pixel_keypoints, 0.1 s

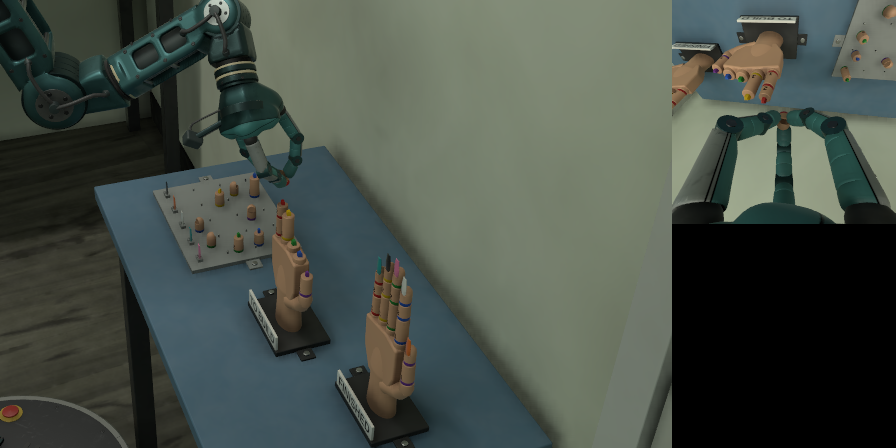R -82 -75 1557, 36 75 55, 11 -62 78, 8, tips 0 -13 151, 11 6 151, -9 5 150. Base. Camera 1088, 5 -81 -58

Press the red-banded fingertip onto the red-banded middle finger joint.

R429324487446449477444411501t500539468i457472449m541475455 B500500500
